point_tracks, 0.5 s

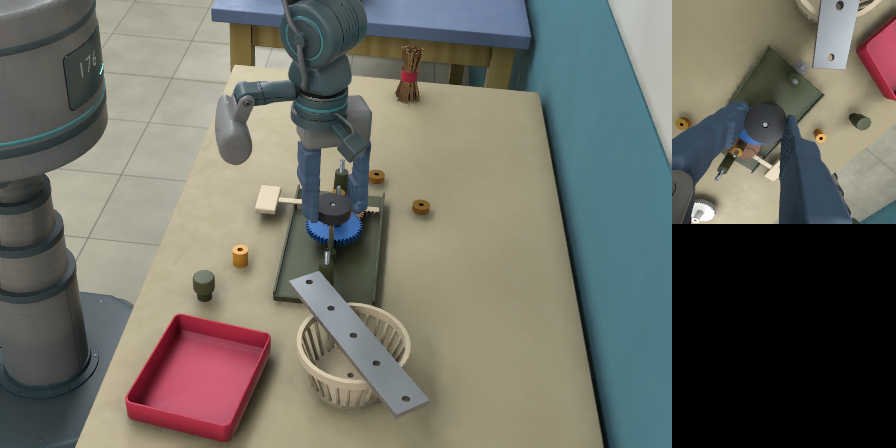R -26 -20 1130, -5 80 60, -96 13 -26, 44. Camera 771, 5 -80 -60
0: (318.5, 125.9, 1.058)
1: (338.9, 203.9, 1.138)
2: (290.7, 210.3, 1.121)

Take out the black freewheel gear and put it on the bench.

0: (366.6, 110.3, 1.016)
1: (381.1, 194.0, 1.093)
2: (338.1, 197.4, 1.082)
